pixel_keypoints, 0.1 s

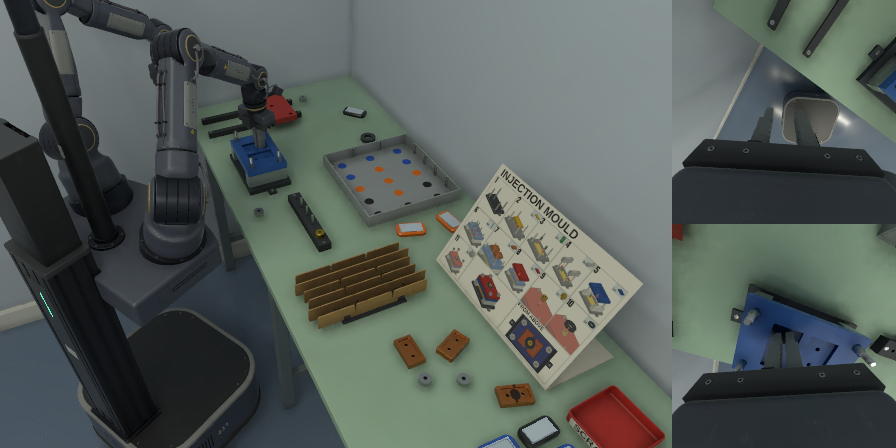R -232 -246 1725, 1 74 67, 76 43 -48, 5. L -505 -377 1759, 1 75 67, 80 39 -45, 30. Base. Camera 1058, 0 -74 -67

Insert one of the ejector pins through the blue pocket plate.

R419327500420375501427381499 L330265500 B500500500
